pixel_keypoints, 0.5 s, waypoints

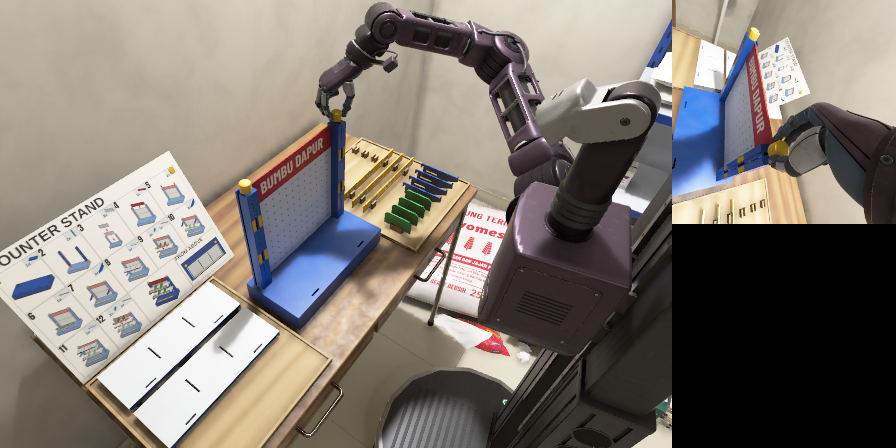R 0 -238 957, -1 70 71, -97 17 -17, 16, tips 13 23 104, 21 51 105, 5 52 105, -8 36 47, -18 35 43. Base. Camera 873, 0 -70 -72

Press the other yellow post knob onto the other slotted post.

R499262509504340507495341510t501509498i499496499m500495498r500499501l500500500
